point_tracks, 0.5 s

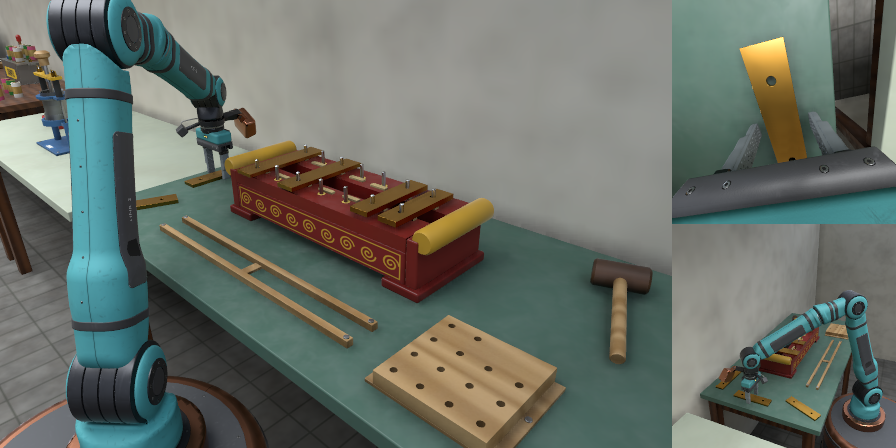R -333 -149 1496, 3 90 43, -70 -29 66, 67. Camera 1280, -3 -90 -43
0: (211.8, 129.1, 1.444)
1: (226.0, 173.9, 1.467)
2: (209.2, 167.1, 1.524)

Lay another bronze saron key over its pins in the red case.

0: (212.0, 129.9, 1.445)
1: (222.2, 173.1, 1.481)
2: (213.2, 169.4, 1.512)
